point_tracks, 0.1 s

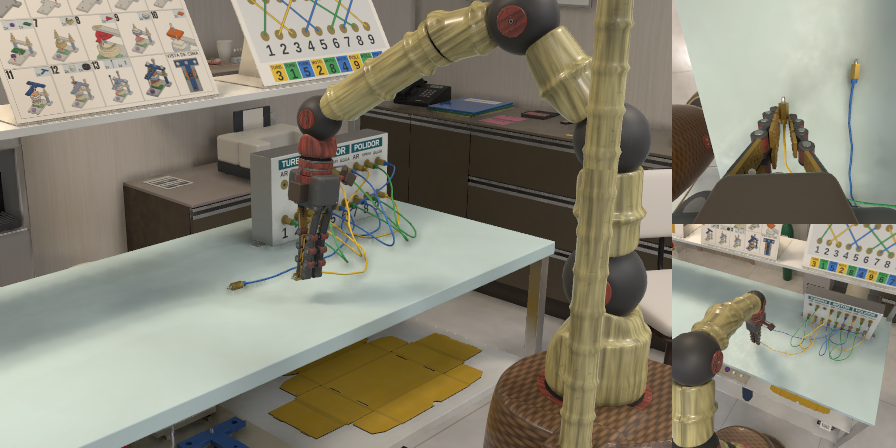R -54 79 1670, -9 97 22, -67 -22 71, 13. Base. Camera 1467, 0 -95 -30
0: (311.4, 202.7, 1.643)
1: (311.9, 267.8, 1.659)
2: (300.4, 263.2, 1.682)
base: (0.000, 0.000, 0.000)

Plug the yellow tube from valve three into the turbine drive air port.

0: (313.4, 189.2, 1.670)
1: (309.7, 252.4, 1.690)
2: (304.3, 249.3, 1.707)
